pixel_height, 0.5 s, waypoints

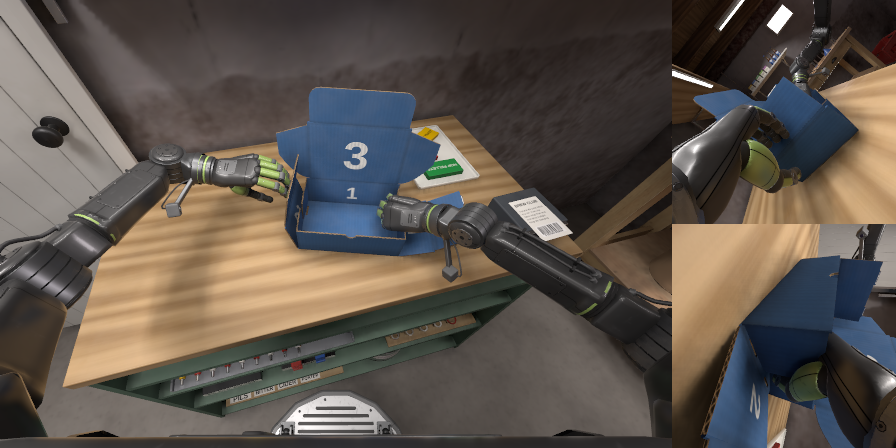R 140 531 446, 1 65 76, -100 0 2, 0, tips 19 43 123, 20 55 126, 4 53 125, -13 50 120, -28 49 109. L -137 464 450, 64 75 16, -77 61 21, 46, tips 15 -17 124, 21 -77 125, 4 -79 125, -13 -77 121, -28 -79 109. Base. Head 0 52. Camera 560, 0 79 62, 100 0 0

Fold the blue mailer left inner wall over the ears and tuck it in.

R392215024501500500500t500526486i500479490m500496499r501497498l500499499 L296198080506491531501t500501500i500499500m500502500r500499500 B500500500 E500500
